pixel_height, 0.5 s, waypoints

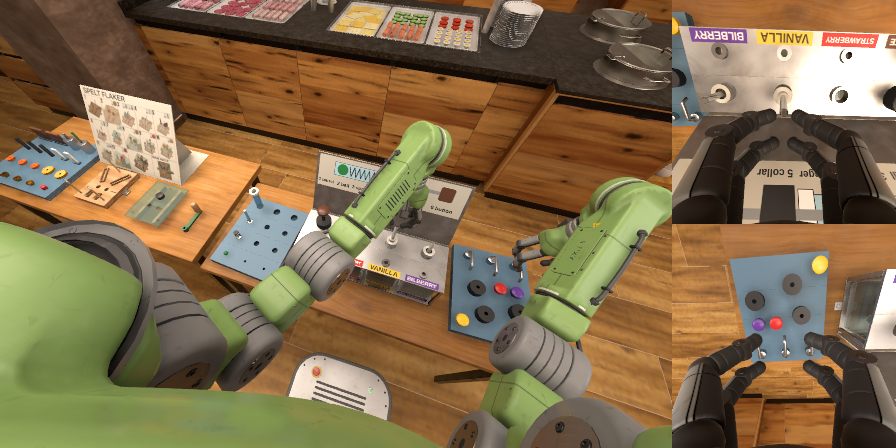R 493 594 263, 0 100 0, -95 0 32, 46, tips 18 -31 147, 18 31 146, -18 31 146, -18 -31 146. L 173 586 401, 0 100 0, -95 0 32, 16, tips 18 15 146, 18 -16 146, -18 -13 146, -18 12 146. Base. Camera 830, 0 84 55, 100 0 0

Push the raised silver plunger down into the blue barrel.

R532264235500500500501t500500500i500501500m500501500r500499500 L399215252500501500499t500499501i500501501m500497500r500503500 B500500500
